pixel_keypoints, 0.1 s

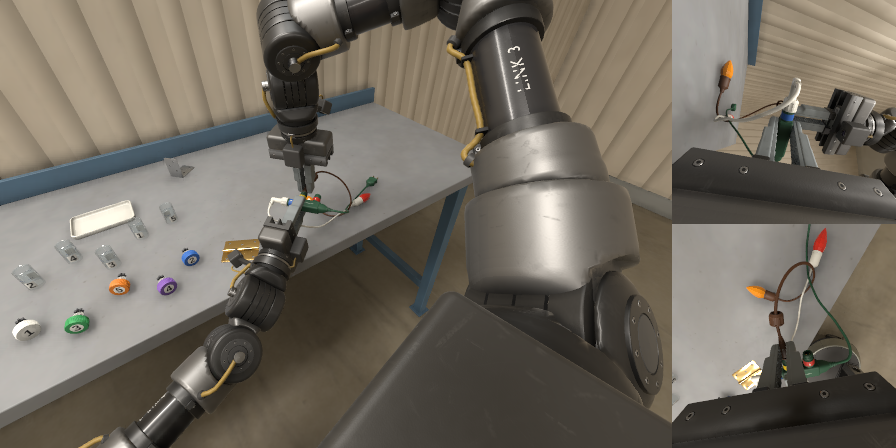R -62 -79 628, 3 68 74, 96 19 -21, 8. L -73 -35 609, 28 -79 55, -6 -58 -81, 18. Camera 487, 0 -74 -67

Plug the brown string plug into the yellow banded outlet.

R463364502455436508485445495 L440549499462468511463477487
